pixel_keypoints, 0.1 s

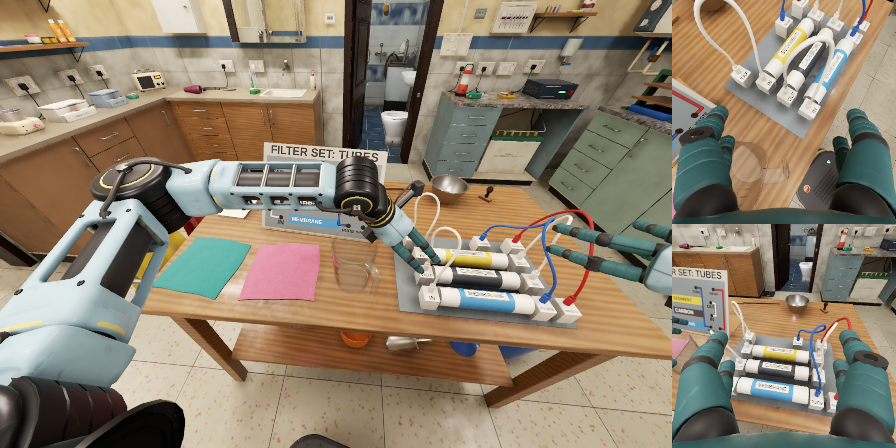R 419 23 355, -5 -33 94, 100 -3 4, 112, tips 18 -67 131, 19 66 131, -19 66 131, -19 -66 131. L 151 38 492, 55 42 72, 44 59 -68, 112, tips 18 73 128, 19 -66 131, -19 -66 131, -19 66 131. Base. Head 17 41. Camera 562, 0 -75 -66

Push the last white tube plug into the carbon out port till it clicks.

R875585501722523501801518500t500501500i500500499r500500500 L527483376576553404532493412t501494502i500501500m500500500r500500500 B500500500
